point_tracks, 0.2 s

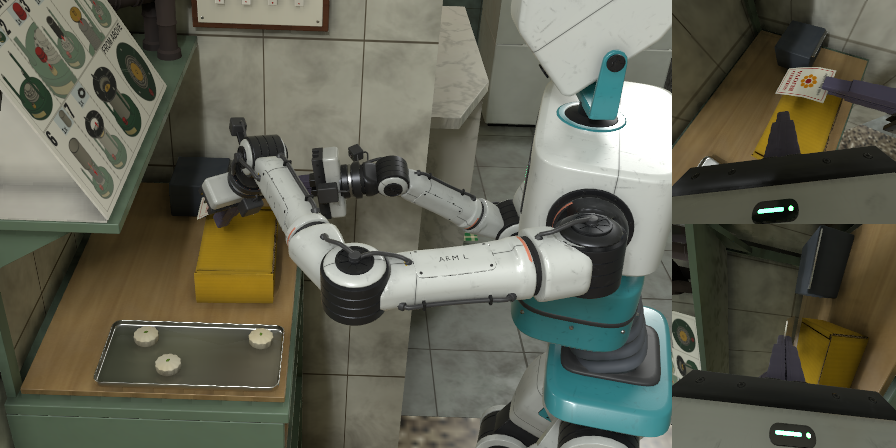R -153 -61 1589, -99 10 7, 13 83 55, 0. L -202 -9 1508, -35 36 86, 84 -28 46, 0. Base. Camera 964, 3 -83 -55
0: (316.8, 183.5, 1.580)
1: (252.2, 185.9, 1.583)
2: (254.1, 195.0, 1.594)
10: (238.3, 190.9, 1.405)
11: (226.0, 216.1, 1.513)
12: (215.9, 219.3, 1.503)
base: (0.000, 0.000, 0.000)

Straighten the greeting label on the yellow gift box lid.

0: (323.7, 197.9, 1.542)
1: (257.5, 200.5, 1.545)
2: (259.4, 209.7, 1.556)
10: (231.0, 184.7, 1.411)
11: (219.2, 210.1, 1.519)
12: (209.0, 213.2, 1.510)
